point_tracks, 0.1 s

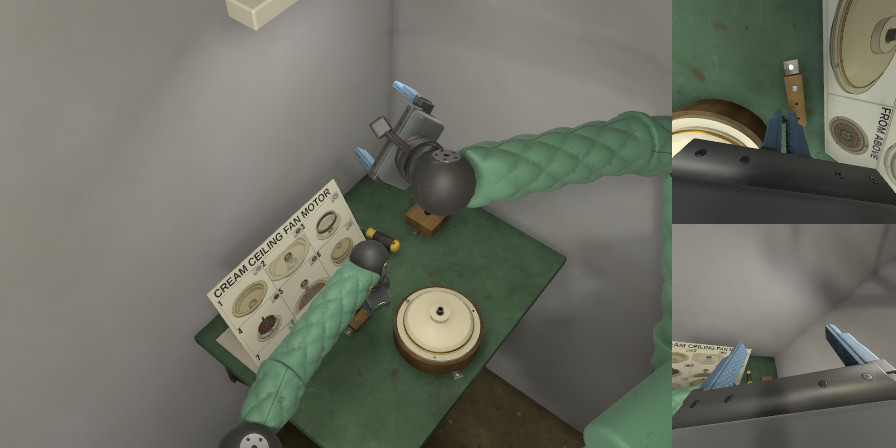R 72 -161 1087, -34 -51 79, 49 -81 -32, 110. L 82 203 1669, 4 60 80, -44 -71 55, 8. Camera 2392, -4 -60 -80
0: (413.5, 153.6, 0.992)
1: (360.2, 155.6, 1.108)
2: (402.0, 84.6, 1.066)
10: (368.7, 280.3, 1.573)
11: (366.0, 302.3, 1.677)
12: (371.4, 311.2, 1.661)

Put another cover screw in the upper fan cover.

0: (414.1, 153.6, 0.992)
1: (360.8, 155.6, 1.107)
2: (402.6, 84.6, 1.066)
10: (380.1, 283.8, 1.543)
11: (377.0, 307.5, 1.644)
12: (382.1, 313.4, 1.634)
